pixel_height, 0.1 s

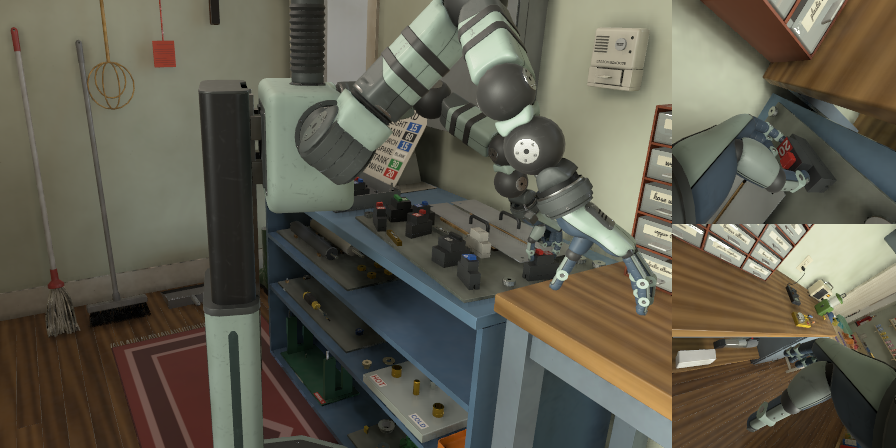R 330 319 656, 0 100 0, 88 0 -48, 81, tips 13 -10 103, 18 89 104, 3 90 105, -11 90 102. L 474 502 1216, 0 100 0, -96 0 -27, 28, tips 12 -10 104, 13 -66 105, 5 -36 62, -9 -34 55. Base. Camera 566, 0 33 94, 100 -1 0

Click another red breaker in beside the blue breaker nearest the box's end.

R597290247 L542256060500500500475t502477495i502523494m500500498r500500498 B500500500
